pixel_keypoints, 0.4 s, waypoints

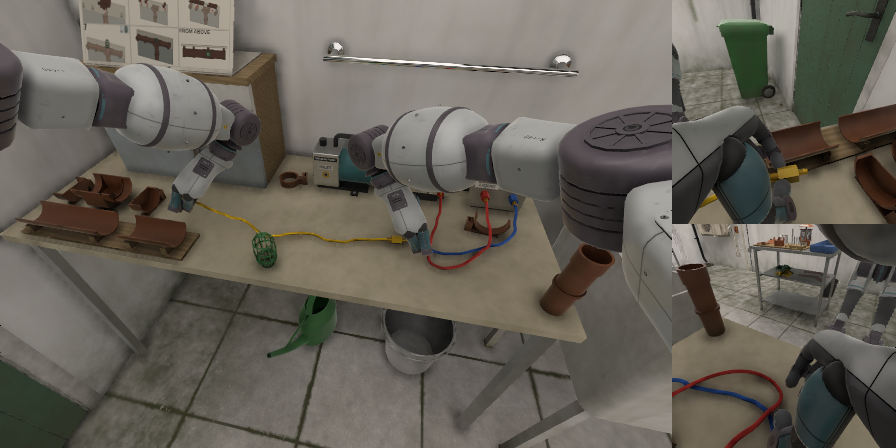R 210 37 750, 48 56 68, 5 75 -66, 20, tips 24 30 133, 25 86 135, 8 55 93. L -383 -54 807, -48 49 73, 26 -71 65, 5, tips 23 -39 133, 27 -72 133, 9 -56 79. Base. Head 16 43. Camera 593, 0 -73 -69

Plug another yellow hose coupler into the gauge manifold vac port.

R519455554541493541542513535t500500499i500500500m500500500 L358426500353464497349470503t506474486i504521488m500501500 B500500500
